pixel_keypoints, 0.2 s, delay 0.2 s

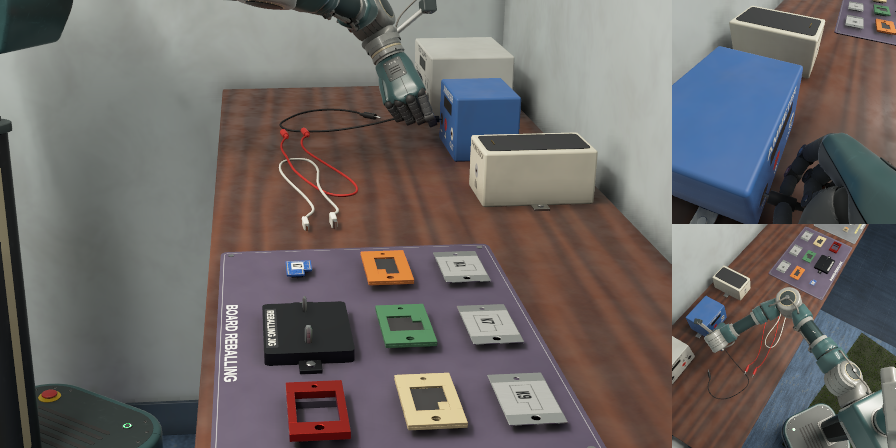R 171 -180 1894, 46 75 47, 6 50 -86, 0, tips 17 36 106, 20 57 108, 7 44 64, -10 43 57, -22 41 52. Base. Camera 536, 0 -94 -35

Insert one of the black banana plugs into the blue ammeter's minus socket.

R573266501601344502603353500t504521486i504479485m500501499r500500499l500500499 B500500500
